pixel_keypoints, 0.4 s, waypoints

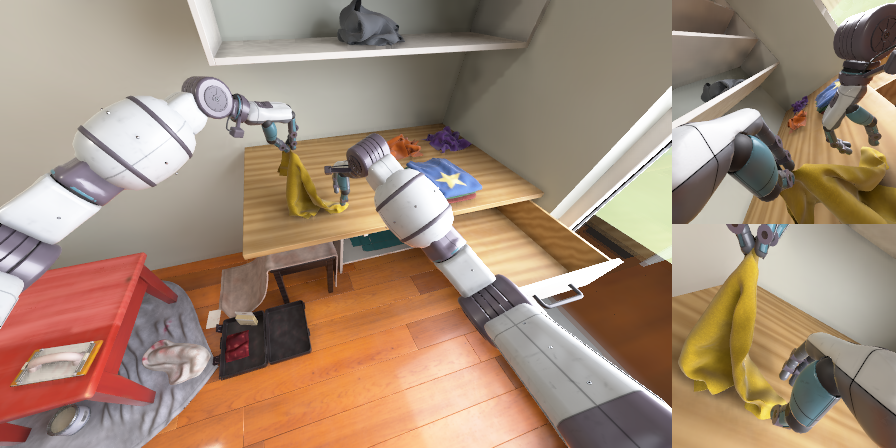R 17 -103 788, -8 67 74, -20 -73 65, 44, tips 22 26 153, 30 90 154, 6 90 154. L -144 -252 704, 18 39 90, -77 62 -12, 0, tips 23 -40 152, 31 -59 154, 7 -57 152. Base. Head 0 46. Camera 1350, 0 -69 -72

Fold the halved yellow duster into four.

R508422526506474519502453526t500500500i500500500m500500500 L437331500t502473490i497517491m499505498 B500500500 E500500
